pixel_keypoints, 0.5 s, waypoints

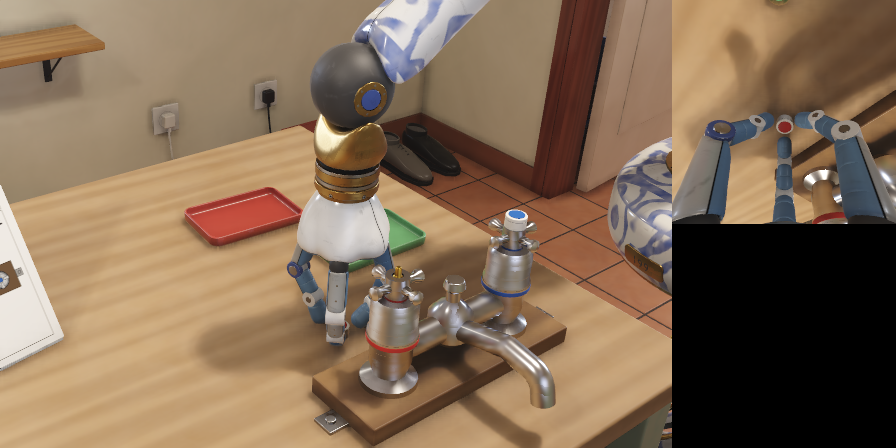R 3 97 908, -5 87 50, 81 33 -49, 28, tips 0 -22 147, 20 11 146, -18 11 146. Camera 556, 4 -87 -50

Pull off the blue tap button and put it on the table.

R576309429541472436588500430t500497500i502501500m496502500
